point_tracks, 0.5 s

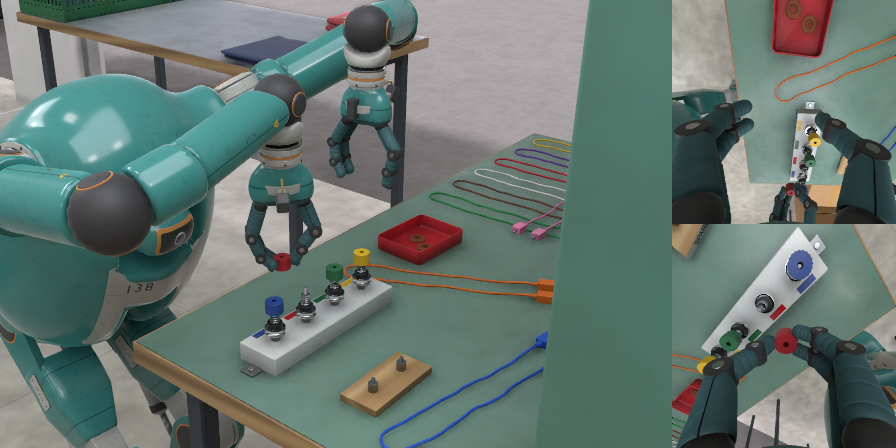R -76 47 1268, 0 90 43, -99 6 -13, 16, tips 0 -16 145, 12 17 146, -12 16 146. L 48 -83 1423, 0 91 42, 76 27 -59, 69, tips 0 44 145, 12 -43 147, -12 -42 147. Base. Camera 704, 0 -91 -42
0: (280.1, 178.7, 1.217)
1: (294.7, 254.4, 1.270)
2: (270.0, 256.0, 1.266)
3: (0.000, -0.016, 0.145)
4: (0.012, 0.017, 0.146)
5: (-0.012, 0.016, 0.146)
10: (365.6, 100.6, 1.372)
11: (386.5, 178.4, 1.397)
12: (343.6, 165.4, 1.449)
13: (0.000, 0.044, 0.145)
14: (0.012, -0.043, 0.147)
15: (-0.012, -0.042, 0.147)
base: (0.000, 0.000, 0.000)

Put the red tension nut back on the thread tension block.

0: (302.8, 192.1, 1.198)
1: (310.7, 267.7, 1.253)
2: (297.9, 271.2, 1.244)
3: (0.000, -0.007, 0.142)
4: (0.012, 0.009, 0.144)
5: (-0.012, 0.009, 0.144)
10: (365.5, 100.5, 1.372)
11: (386.5, 178.3, 1.397)
12: (343.4, 165.3, 1.449)
13: (0.000, 0.044, 0.146)
15: (-0.012, -0.043, 0.147)
